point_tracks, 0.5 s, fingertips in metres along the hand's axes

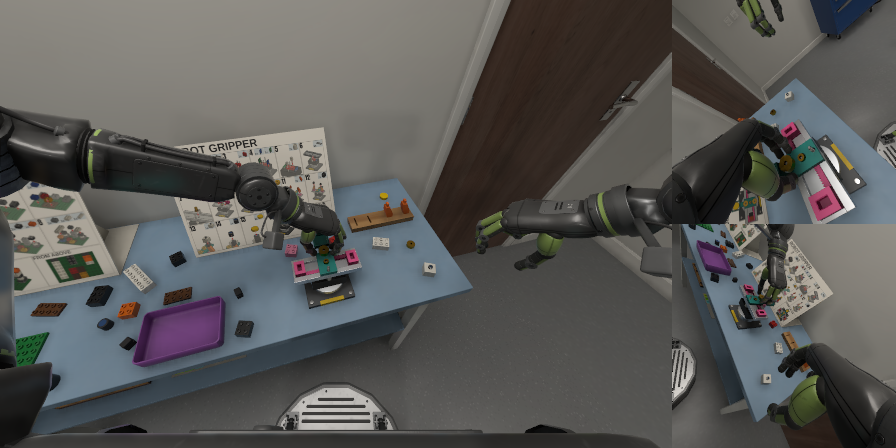R 301 55 432, 0 65 76, -77 -48 42, 48, tips 15 16 124, 24 78 125, 7 78 126, -10 40 66, -21 39 59. L -29 60 552, 0 66 75, -98 17 -14, 28, tips 15 -25 124, 24 -68 125, 6 -68 125, -10 -41 61, -21 -39 56. Base. Head 0 49. Camera 1404, 0 -66 -75
0: (545.3, 207.0, 0.341)
1: (521.7, 263.9, 0.418)
2: (482.1, 243.9, 0.446)
3 thumb: (0.015, 0.016, 0.124)
4 index: (0.024, 0.078, 0.125)
5 middle: (0.007, 0.078, 0.126)
6 ring: (-0.010, 0.040, 0.066)
7 little: (-0.021, 0.039, 0.059)
10: (319.9, 213.0, 0.462)
11: (312.1, 250.6, 0.549)
12: (332.6, 246.8, 0.556)
13 thumb: (0.015, -0.025, 0.124)
14 index: (0.024, -0.068, 0.125)
15 middle: (0.006, -0.068, 0.125)
16 ring: (-0.010, -0.041, 0.061)
17 little: (-0.021, -0.039, 0.056)
base: (0.000, 0.000, 0.000)
head: (0.000, 0.851)

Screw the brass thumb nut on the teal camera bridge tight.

0: (545.3, 207.1, 0.341)
1: (521.6, 263.9, 0.418)
2: (482.0, 243.9, 0.446)
5 middle: (0.007, 0.078, 0.125)
6 ring: (-0.010, 0.041, 0.066)
10: (320.5, 213.5, 0.461)
11: (313.2, 253.6, 0.544)
12: (331.7, 244.8, 0.560)
14 index: (0.023, -0.069, 0.126)
15 middle: (0.007, -0.069, 0.126)
16 ring: (-0.010, -0.041, 0.065)
17 little: (-0.021, -0.039, 0.058)
head: (-0.002, 0.850)
